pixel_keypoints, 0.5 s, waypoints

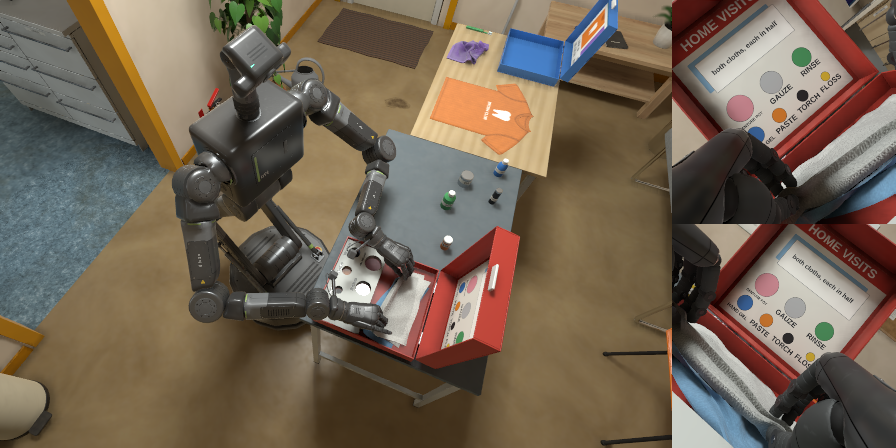R 136 302 1156, 50 51 70, 85 -16 -50, 5, tips 15 31 124, 21 51 126, 4 52 126, -12 47 122, -28 90 109. L 225 171 1236, 38 71 59, -72 -18 67, 2, tips 15 -39 124, 21 -58 126, 4 -54 126, -13 -49 121, -27 -51 110. Base. Camera 1949, 3 -52 -85

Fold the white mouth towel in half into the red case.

R525622500539642498545642502t500509498i499492497m501496498r500500500l500500500 L548536508559571503561572508t501490497i500505498m501505497r500500500l500500500 B500500500
